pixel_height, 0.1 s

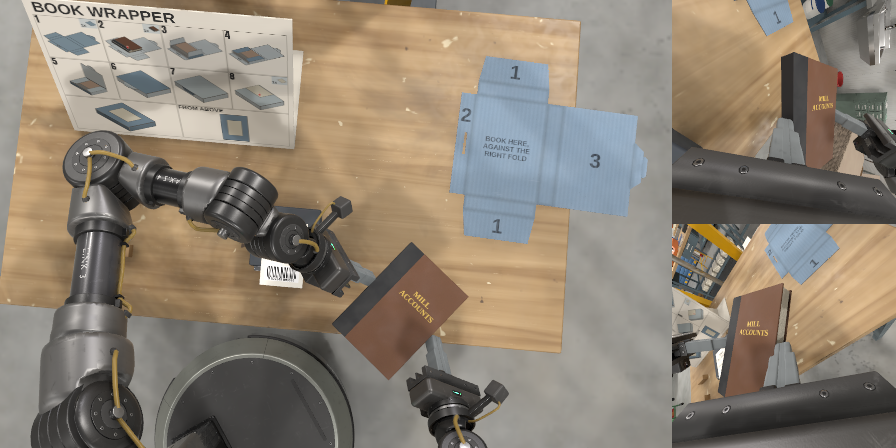R 157 1121 -107, -7 68 73, 81 47 -35, 0. L 45 1121 5, 65 70 -28, 38 -62 -69, 0. Base. Camera 1270, 0 100 8, 100 0 0

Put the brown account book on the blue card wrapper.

R432343151501499500501 L366277150499500499500 B500500494
